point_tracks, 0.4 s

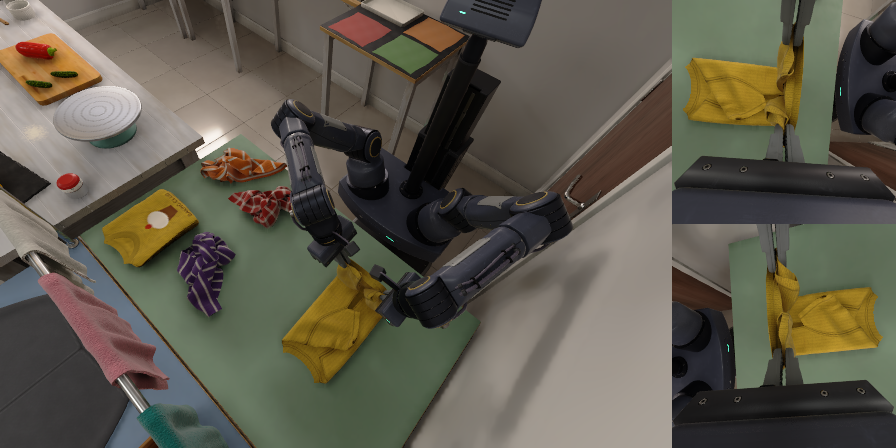R 20 94 807, 30 58 76, -66 70 -28, 4. L 122 175 768, -19 18 97, 66 -70 26, 3. Base. Camera 1747, 7 -51 -86
0: (328.2, 233.7, 0.716)
1: (346.1, 256.7, 0.810)
2: (339.9, 263.8, 0.804)
10: (405.8, 298.2, 0.652)
11: (388.8, 292.3, 0.771)
12: (382.8, 299.7, 0.765)
base: (0.000, 0.000, 0.000)

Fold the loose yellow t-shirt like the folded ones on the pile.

0: (312.1, 249.0, 0.710)
1: (332.0, 272.7, 0.801)
2: (326.0, 279.4, 0.793)
10: (390.8, 317.8, 0.643)
11: (374.9, 309.6, 0.761)
12: (368.8, 317.1, 0.754)
